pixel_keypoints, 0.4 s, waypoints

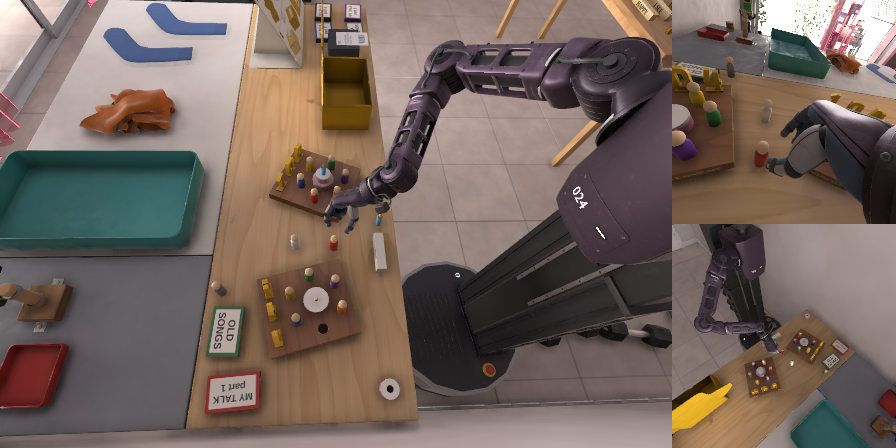R 5 6 788, -20 78 59, -93 -34 14, 21, tips 13 16 104, 13 63 105, 6 36 62, -9 34 56, -18 33 50. Camera 775, 4 -47 -88

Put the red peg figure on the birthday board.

R509458527507521524489512526t500500500i500500500m500500500r500500499l500500500
